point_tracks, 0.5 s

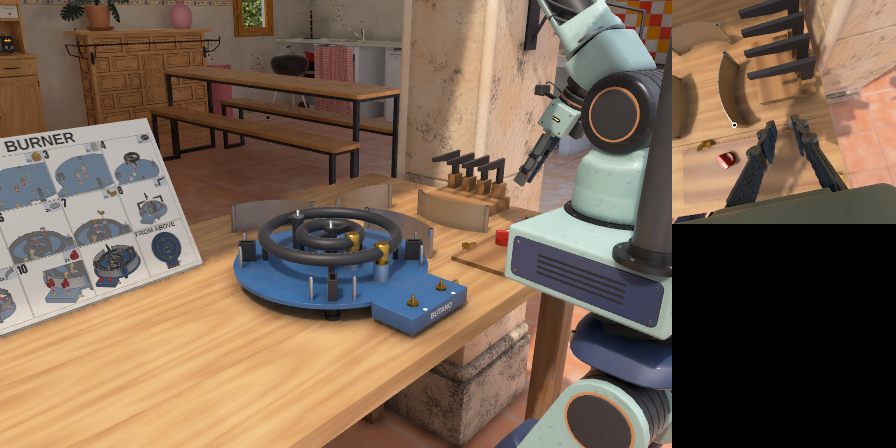R 427 -111 1317, -33 75 58, 66 -25 71, 28. Base. Camera 462, 0 -94 -34
0: (555.5, 128.2, 1.248)
1: (521.4, 175.3, 1.300)
2: (530.5, 171.2, 1.334)
base: (0.000, 0.000, 0.000)

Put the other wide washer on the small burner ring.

0: (547.7, 155.3, 1.284)
1: (514.8, 200.1, 1.336)
2: (523.9, 195.5, 1.370)
